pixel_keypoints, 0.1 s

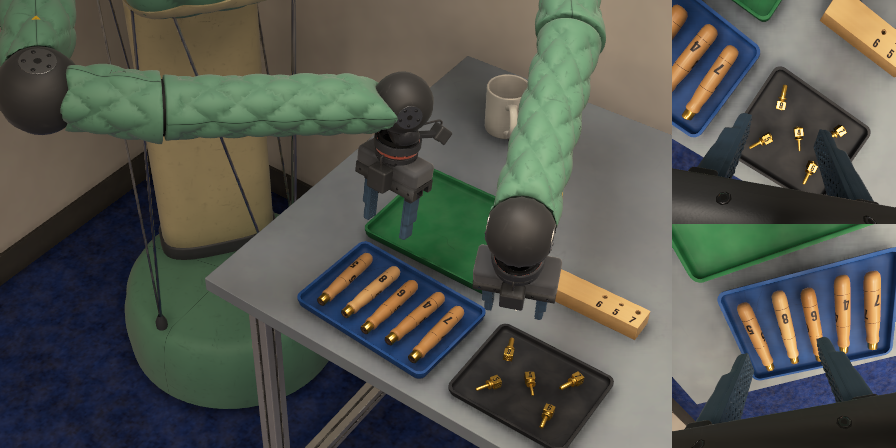R 80 -6 1688, -7 80 59, 75 44 -50, 60. L 252 115 1550, 10 50 86, 96 17 -22, 60. Camera 1279, -2 -74 -68

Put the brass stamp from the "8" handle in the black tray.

done
